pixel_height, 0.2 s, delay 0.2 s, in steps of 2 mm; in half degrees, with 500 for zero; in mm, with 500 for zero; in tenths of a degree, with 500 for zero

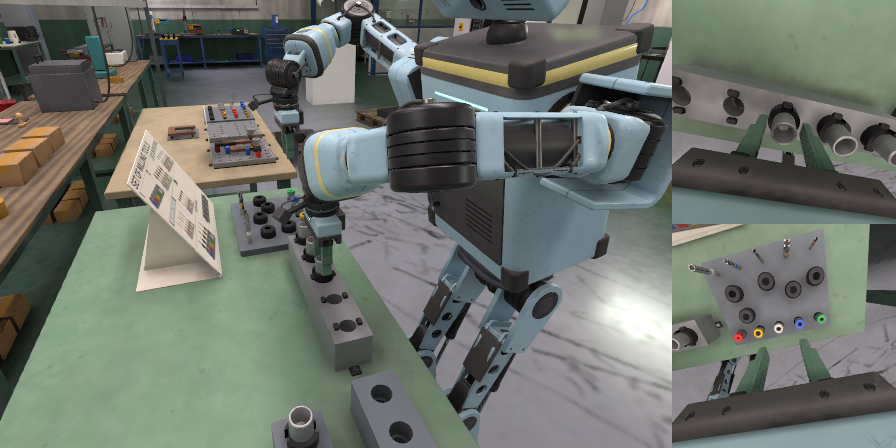R -133 354 1070, 1 100 1, -31 -1 95, 43. L -26 465 681, 1 100 0, -31 0 95, 46. Base. Camera 1413, 0 48 88, 100 -1 0

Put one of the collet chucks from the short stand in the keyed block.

R287151529 L321256480501500501503 B500500500
